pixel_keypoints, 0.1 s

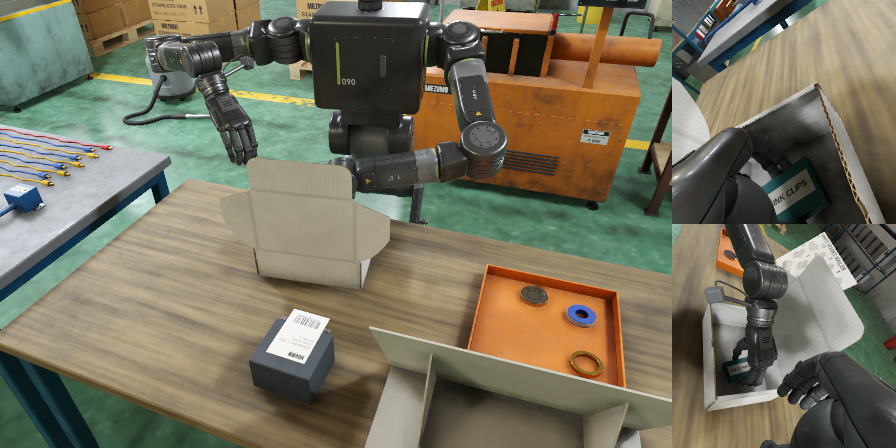R -216 -166 1154, 4 81 59, 60 45 -66, 47, tips 15 16 124, 21 78 125, 4 78 125, -12 78 122, -27 81 109. L -86 52 1200, 3 81 59, 100 -4 -1, 47, tips 15 -14 124, 23 -76 125, 6 -76 125, -10 -42 56, -22 -42 51. Base. Camera 778, -4 -81 -59

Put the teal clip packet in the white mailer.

R399319500400386498413399502t500500500i500500500m501500500r500500499l500500500 L461477508475537507454538507t501482497i499510498m500509498r500501500l501501501 B500500500
